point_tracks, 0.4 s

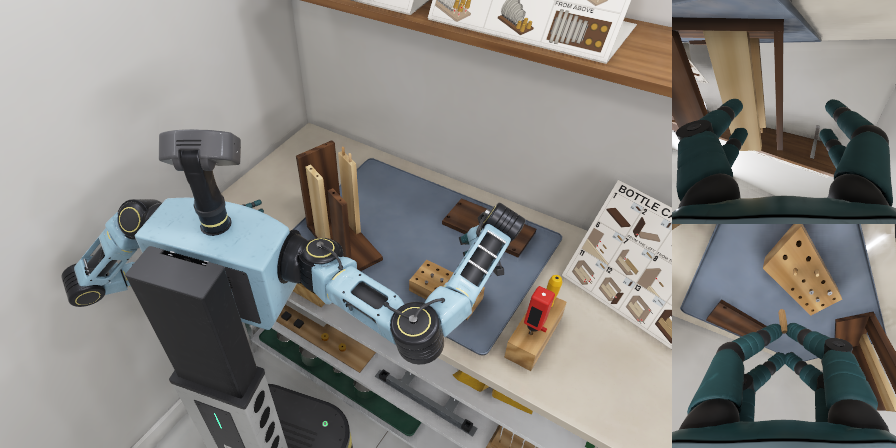R 343 59 1415, -2 27 96, -98 20 -7, 2, tips 18 -9 131, 19 10 132, -19 7 130, -19 -5 130. L -205 -20 1706, 85 -42 32, -53 -57 63, 86, tips 19 51 131, 19 -51 131, -19 -51 131, -19 51 131. Base. Camera 1291, -8 -70 -71
0: (489.0, 234.7, 1.300)
1: (479.8, 246.1, 1.416)
2: (471.2, 247.9, 1.415)
3: (0.018, -0.009, 0.131)
4: (0.019, 0.010, 0.132)
5: (-0.019, 0.007, 0.130)
6: (-0.019, -0.005, 0.130)
10: (228.2, 233.8, 1.667)
11: (257.3, 206.4, 1.739)
12: (273.5, 226.7, 1.672)
13: (0.019, 0.051, 0.131)
14: (0.019, -0.051, 0.131)
15: (-0.019, -0.051, 0.131)
16: (-0.019, 0.051, 0.131)
base: (0.000, 0.000, 0.000)

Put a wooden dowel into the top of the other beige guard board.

0: (486.0, 192.3, 1.232)
1: (473.9, 208.6, 1.348)
2: (465.9, 210.7, 1.345)
3: (0.018, -0.001, 0.127)
4: (0.019, -0.005, 0.125)
5: (-0.019, -0.004, 0.125)
6: (-0.019, 0.006, 0.125)
10: (228.3, 233.7, 1.667)
11: (257.4, 206.3, 1.739)
12: (273.6, 226.7, 1.672)
13: (0.019, 0.052, 0.132)
14: (0.019, -0.052, 0.131)
15: (-0.019, -0.052, 0.131)
